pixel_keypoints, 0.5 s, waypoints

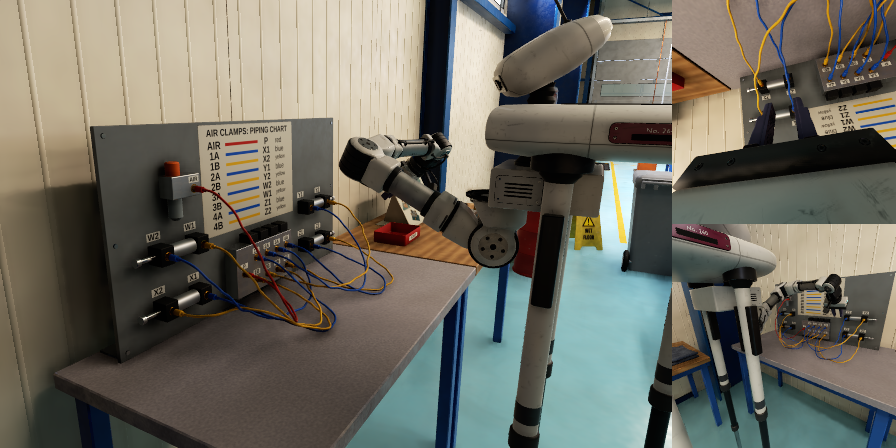R 167 -95 1510, -62 61 49, -48 21 -86, 26. Base. Camera 1443, 1 -97 -24

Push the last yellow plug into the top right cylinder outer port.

done
